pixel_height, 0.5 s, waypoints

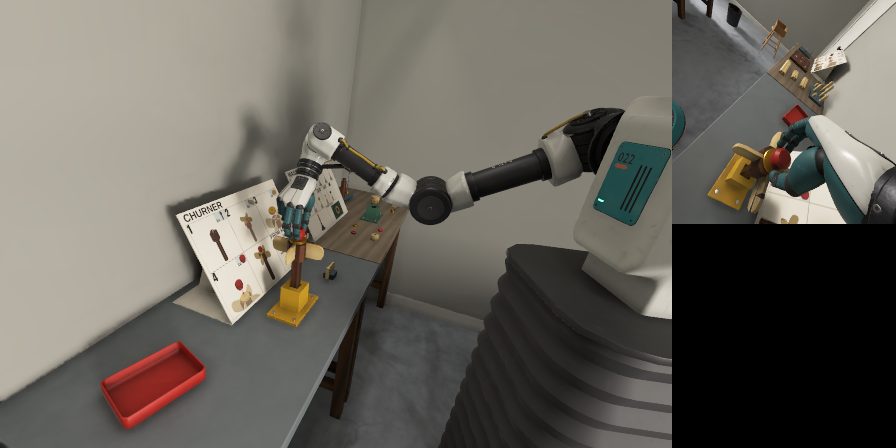R -59 328 717, -1 100 0, -35 0 -94, 35, tips 16 21 125, 24 72 125, 6 71 125, -10 42 58, -22 41 52. Base. Camera 563, 4 38 92, 99 -11 0

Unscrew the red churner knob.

R298230236499619499501t499500500i500500500m501501500r500498506l501499505 B500500500
